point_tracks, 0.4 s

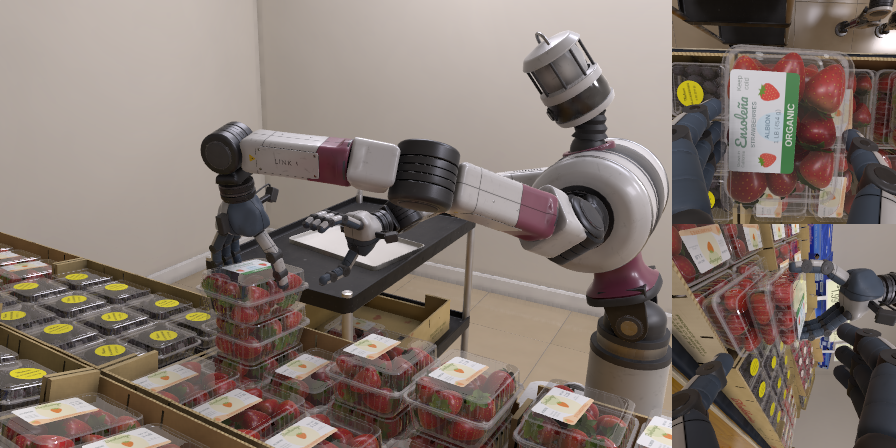R -29 56 1218, -75 34 -57, -14 -92 -37, 100, tips 0 -60 145, 23 58 147, 0 58 147, -23 58 147. L -147 85 1094, 11 90 43, 80 18 -57, 114, tips 0 67 146, 23 -65 147, 0 -65 147, -23 -66 147. Camera 1436, -1 -95 -30
0: (364.2, 230.2, 1.286)
1: (325.2, 277.9, 1.240)
2: (316.1, 223.6, 1.196)
3: (0.000, -0.060, 0.145)
4: (0.023, 0.058, 0.147)
5: (0.000, 0.058, 0.147)
6: (-0.023, 0.058, 0.147)
10: (240.7, 209.7, 1.042)
11: (280.9, 278.9, 1.055)
12: (226.5, 262.4, 1.132)
13: (0.000, 0.067, 0.146)
14: (0.023, -0.065, 0.147)
15: (0.000, -0.065, 0.147)
16: (-0.023, -0.066, 0.147)

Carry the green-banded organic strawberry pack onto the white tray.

0: (364.2, 230.2, 1.286)
1: (324.6, 274.8, 1.237)
2: (316.6, 226.8, 1.198)
3: (0.000, -0.054, 0.145)
4: (0.023, 0.049, 0.147)
5: (0.000, 0.049, 0.147)
6: (-0.023, 0.049, 0.147)
10: (254.5, 199.8, 1.049)
11: (291.2, 265.7, 1.080)
12: (234.9, 254.0, 1.129)
13: (0.000, 0.040, 0.149)
14: (0.023, -0.050, 0.150)
15: (0.000, -0.051, 0.150)
16: (-0.023, -0.051, 0.150)
